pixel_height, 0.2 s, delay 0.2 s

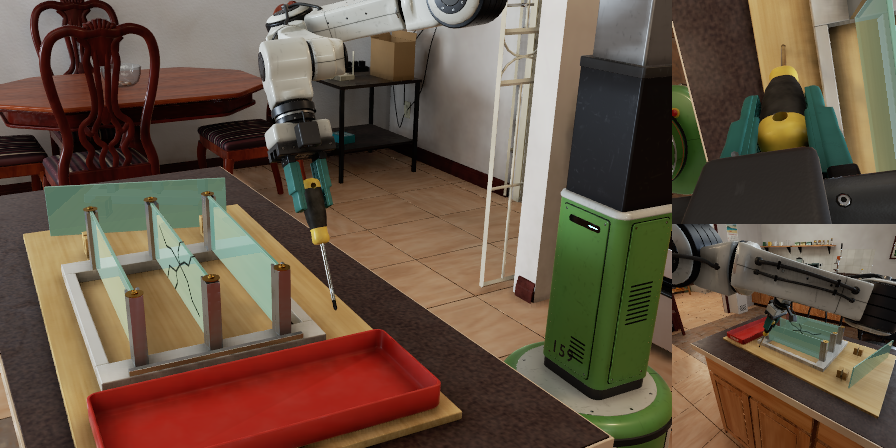R -32 373 1096, 22 87 -45, -90 0 -43, 31. Base. Camera 551, 0 35 94, 100 -1 0

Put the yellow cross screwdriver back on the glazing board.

R305220137507500504498 B500500500
